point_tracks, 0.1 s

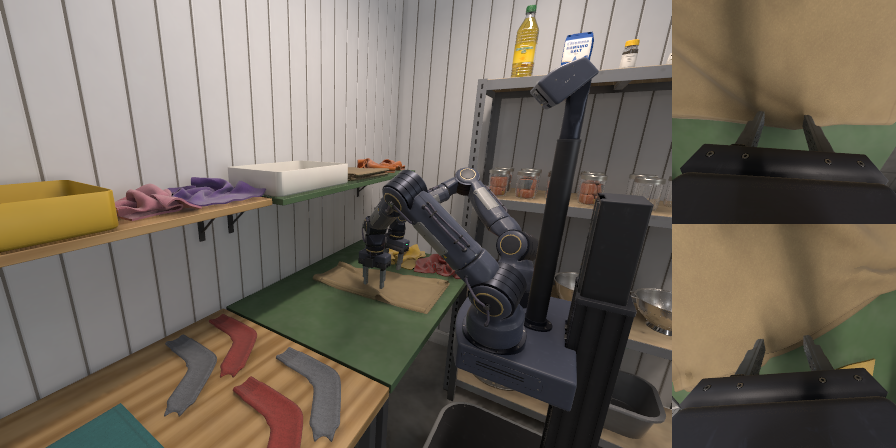R 237 171 1360, -8 95 28, -73 -25 64, 55. L 141 220 1198, 0 96 26, 83 15 -54, 56. Base. Camera 585, 1 -96 -27
0: (394.7, 236.6, 1.326)
1: (398.4, 266.3, 1.336)
2: (383.5, 260.3, 1.384)
10: (373.8, 251.6, 1.166)
11: (381.9, 284.4, 1.177)
12: (363.9, 279.4, 1.218)
base: (0.000, 0.000, 0.000)

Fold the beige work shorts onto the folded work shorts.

0: (395.5, 238.2, 1.323)
1: (401.6, 267.5, 1.334)
2: (385.4, 262.9, 1.377)
10: (373.0, 252.1, 1.169)
11: (381.1, 284.9, 1.179)
12: (363.3, 279.8, 1.221)
